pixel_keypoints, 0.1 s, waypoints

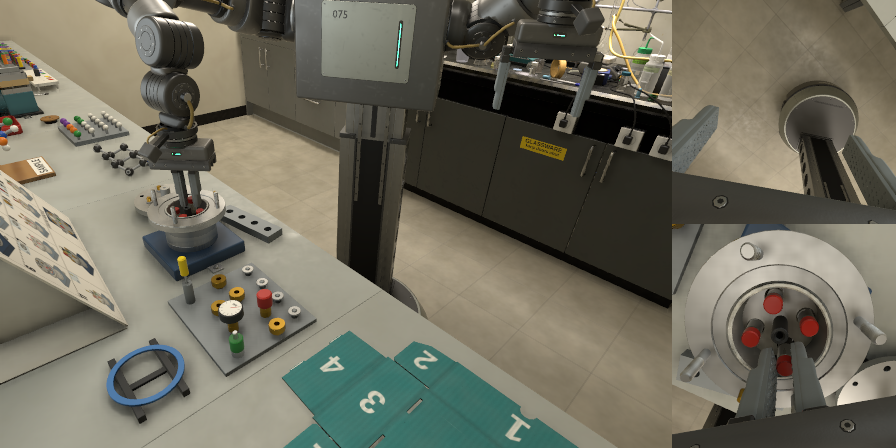R -287 -48 830, -2 84 54, -100 -4 2, 14. L 325 -194 683, -3 84 53, -96 -16 21, 110. Base. Camera 517, 3 -84 -53

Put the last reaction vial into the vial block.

R345385509362471508348470508 L722200500 B500500501
